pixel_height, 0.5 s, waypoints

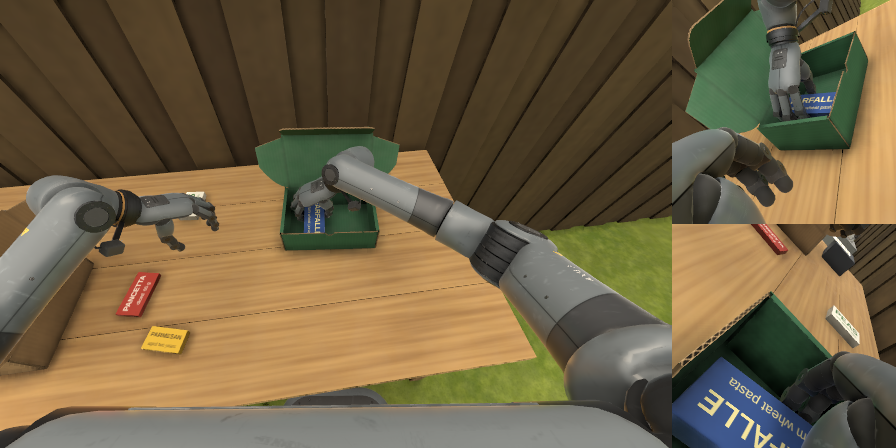R -61 600 480, 0 99 14, -100 0 -3, 53, tips 17 12 124, 27 82 125, 6 82 124, -16 83 121. L -311 489 334, 4 100 3, -69 5 -72, 62, tips 16 -8 123, 27 -86 125, 6 -86 124, -16 -86 121. Base. Head -1 53. Camera 641, 0 80 60, 100 0 0

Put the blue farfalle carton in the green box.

R314218021483500500485t500510499i500495500m500496500r499499500 L195233152500501500500t500500500i500500500m500500500r500500500 B500500500
